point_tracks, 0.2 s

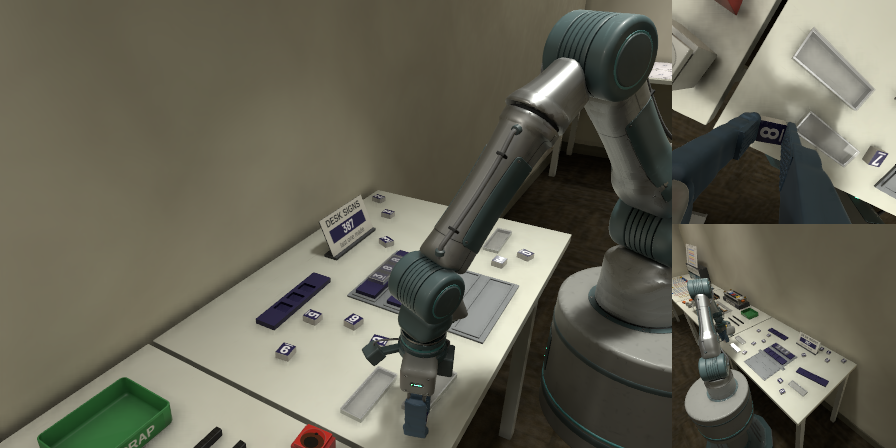R 130 289 850, 5 83 55, 25 -55 80, 30. Base. Camera 678, -1 -90 -44
0: (421.1, 353.9, 0.783)
1: (415.9, 420.8, 0.830)
2: (420.1, 394.6, 0.870)
base: (0.000, 0.000, 0.000)

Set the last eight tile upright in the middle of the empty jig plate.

0: (420.0, 320.4, 0.806)
1: (415.7, 385.1, 0.856)
2: (423.4, 366.7, 0.886)
